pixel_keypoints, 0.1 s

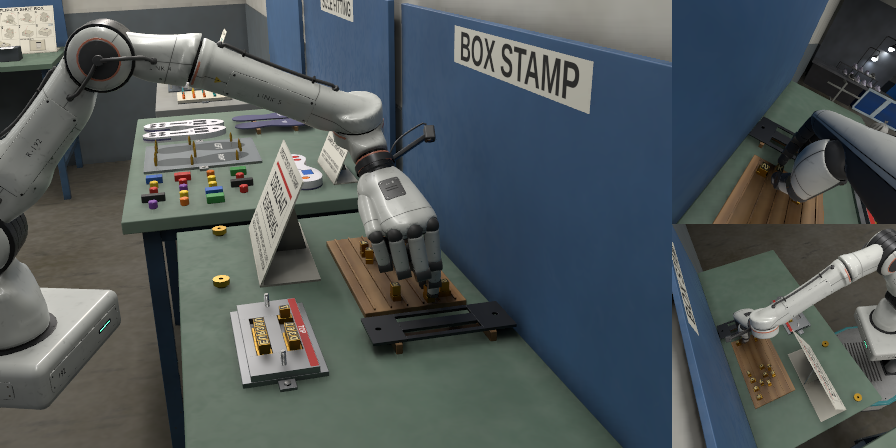R 148 93 1206, 25 91 33, 22 28 -93, 3, tips 21 49 177, 22 84 178, 9 62 106, -14 57 94, -30 55 85. Base. Camera 563, -4 -94 -35

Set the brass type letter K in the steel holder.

R574483500588582498591587502t500501500i500496500m499500499r500500500l500500500 B500500500
